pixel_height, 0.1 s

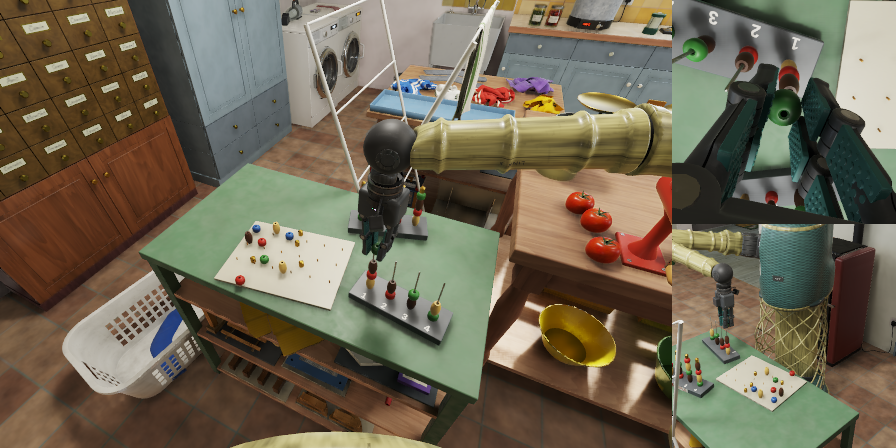R 87 493 471, 0 100 1, -84 -1 54, 21. Base. Head 0 43. Camera 681, 0 68 74, 100 0 0

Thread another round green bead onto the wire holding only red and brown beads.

R394247186500500499496 B500500500
